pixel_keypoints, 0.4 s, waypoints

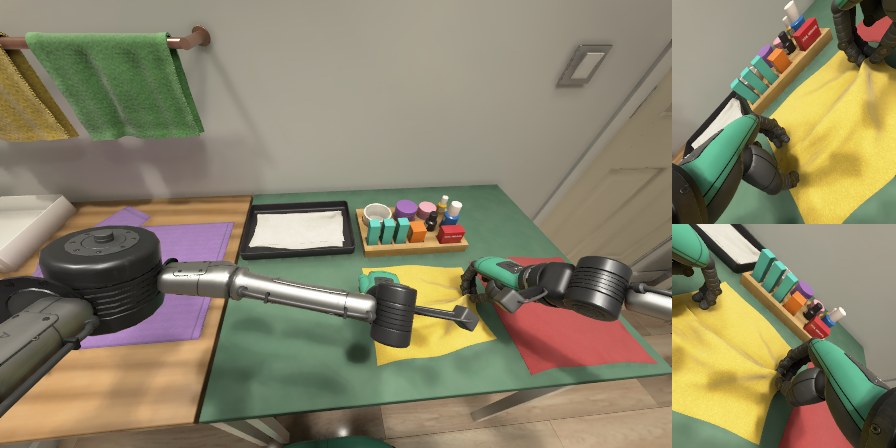R 291 153 518, -2 72 69, -22 -68 70, 0, tips 17 45 121, 23 59 125, 5 56 124, -10 43 56, -22 42 51. L 97 179 515, -1 71 70, -13 69 -71, 45, tips 15 -17 125, 24 -77 125, 6 -76 125, -10 -41 66, -22 -39 59. Base. Head -5 36. Camera 1282, 1 -72 -70

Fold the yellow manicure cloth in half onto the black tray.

R663554501t501519491i498486495m500489494r500500500l501499500 L554575515544635533544611494t502476495i499511499m500511497r500500497l501500497 B500500500 E500500
